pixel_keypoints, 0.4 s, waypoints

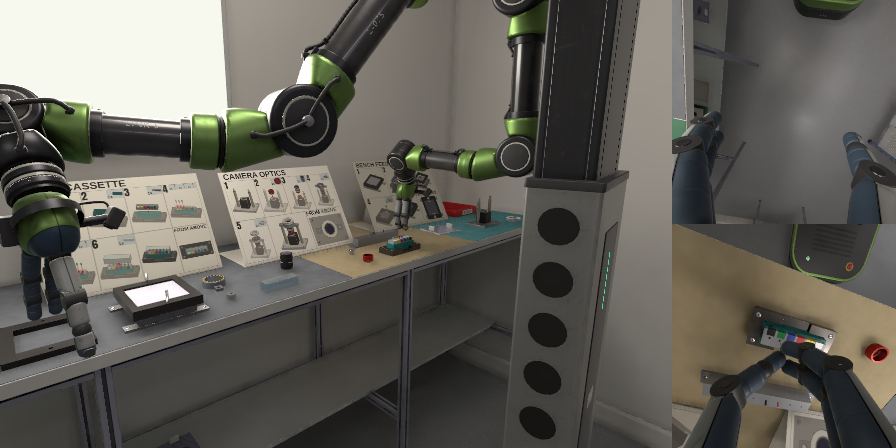R 221 2 1352, -6 98 19, -46 15 -88, 0, tips 0 -7 145, 12 6 147, -12 4 146. L -320 116 483, 1 98 21, 75 13 -65, 126, tips 0 75 145, 12 -74 147, -12 -74 147. Base. Camera 379, -1 -98 -21

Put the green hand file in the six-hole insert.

R569446501t500503499i500497499m500499500 L212496500 B500500500
